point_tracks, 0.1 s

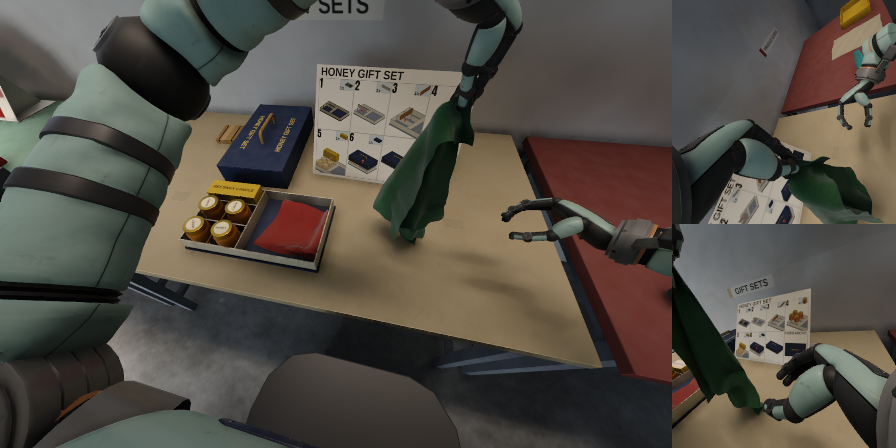R 313 2 396, -82 23 53, 13 -81 56, 29, tips 13 19 104, 17 60 105, 3 61 105. L 160 -157 278, 4 58 82, -81 50 -31, 0, tips 16 -35 105, 19 -43 106, 3 -36 104. Base. Camera 510, -4 -58 -82
0: (611.7, 205.7, 0.333)
1: (516.5, 235.8, 0.383)
2: (507.9, 213.3, 0.410)
3: (0.013, 0.019, 0.104)
4: (0.017, 0.060, 0.105)
5: (0.003, 0.061, 0.105)
10: (527.2, -57.7, 0.181)
11: (458.7, 99.3, 0.275)
12: (468.9, 94.0, 0.282)
13: (0.016, -0.035, 0.105)
14: (0.019, -0.043, 0.106)
15: (0.003, -0.036, 0.104)
base: (0.000, 0.000, 0.000)

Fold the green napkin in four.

0: (605.2, 208.3, 0.336)
1: (510.5, 235.8, 0.386)
2: (503.1, 213.0, 0.414)
3: (0.013, 0.018, 0.104)
10: (526.9, -58.6, 0.180)
11: (457.4, 98.4, 0.276)
12: (469.7, 94.2, 0.280)
13: (0.016, -0.060, 0.094)
14: (0.016, -0.027, 0.099)
15: (0.004, -0.030, 0.101)
